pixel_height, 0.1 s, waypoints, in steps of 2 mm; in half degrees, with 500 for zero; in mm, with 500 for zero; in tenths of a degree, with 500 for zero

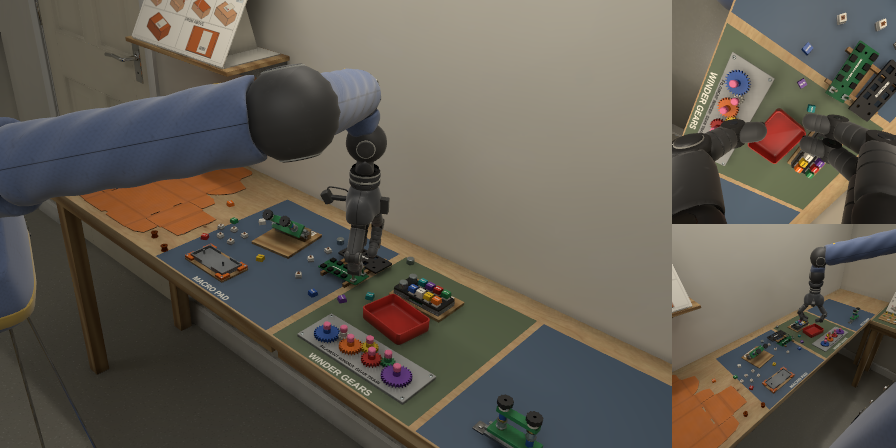R 60 767 1220, -1 100 0, 28 0 96, 40, tips 0 -32 159, 15 31 160, -15 31 160. Base. Camera 1699, 1 49 87, 100 -1 0

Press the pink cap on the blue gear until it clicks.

R361261465500500499499t500500500i500500500m500500500 B500500501
